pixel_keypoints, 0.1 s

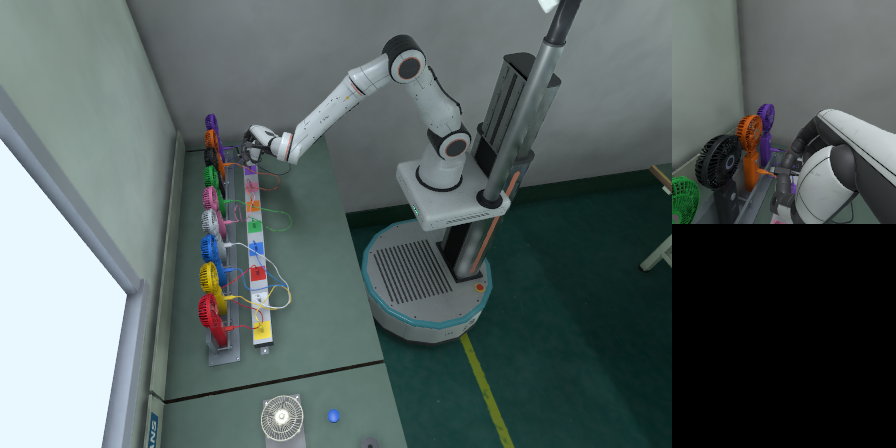R -333 -243 1449, -60 43 67, -17 -89 42, 0, tips 24 53 154, 26 80 156, 9 64 89, -14 60 80, -31 59 73. Base. Camera 1137, -1 -64 -77

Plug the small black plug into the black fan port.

R419374509405409505405400510t502514494i502486493m500500500r500500500l501500501 B500500500
